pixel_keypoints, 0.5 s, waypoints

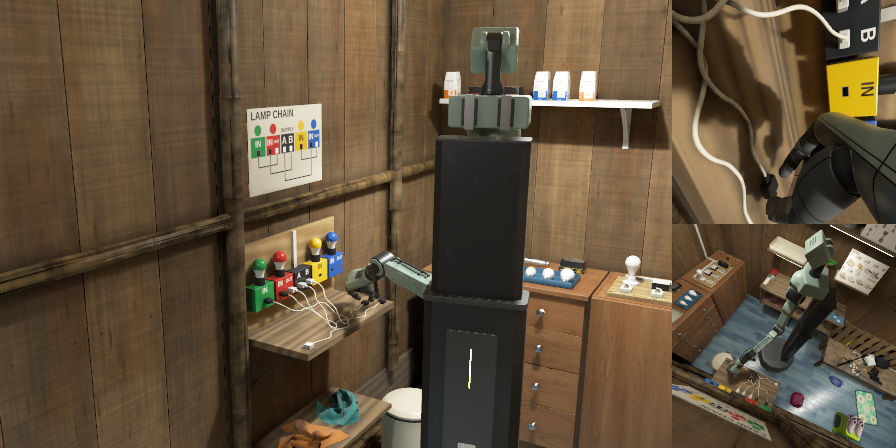R 104 272 2445, 28 59 76, -91 -9 40, 14, tips 19 33 149, 20 80 150, 8 52 90, -13 48 80. Base. Camera 843, 0 -97 -22

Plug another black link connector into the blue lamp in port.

R519588501529614502524613500t500500500i500499500m500500500r500500499
